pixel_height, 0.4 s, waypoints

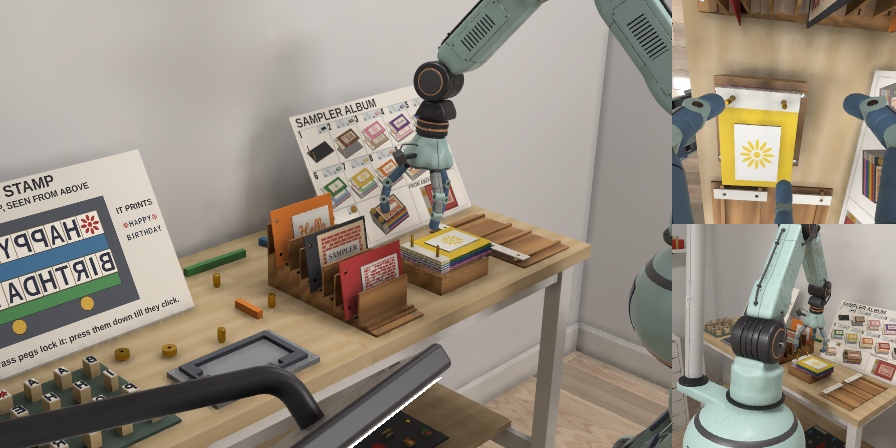R 163 693 1766, -11 99 -9, -32 5 95, 114, tips 0 -65 147, 56 33 147, -57 33 147. Base. Camera 821, 0 38 93, 100 -1 0

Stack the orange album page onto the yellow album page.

R395201143479491527472t500509500i484491500m516491500 B500500500
